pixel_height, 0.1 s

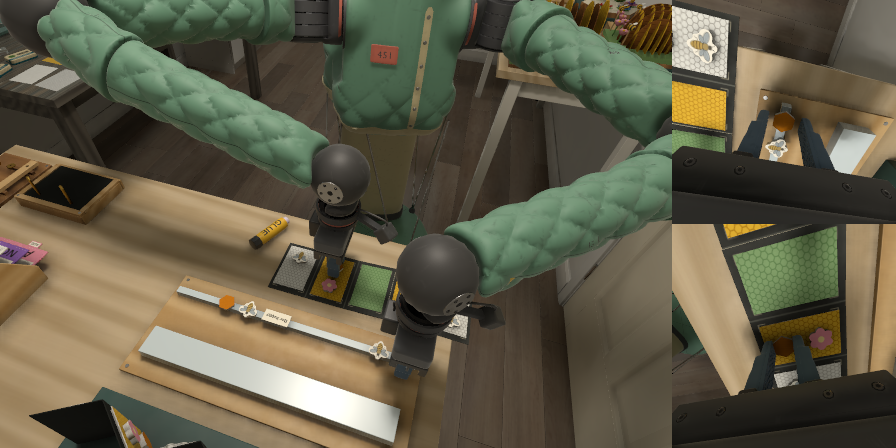R 15 568 429, 0 100 0, -29 0 -96, 23. L 117 553 249, -1 100 0, -31 0 -95, 38. Camera 585, 2 73 68, 100 -3 0

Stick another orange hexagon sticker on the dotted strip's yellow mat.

R335264013500500500489 L404356031500500500500
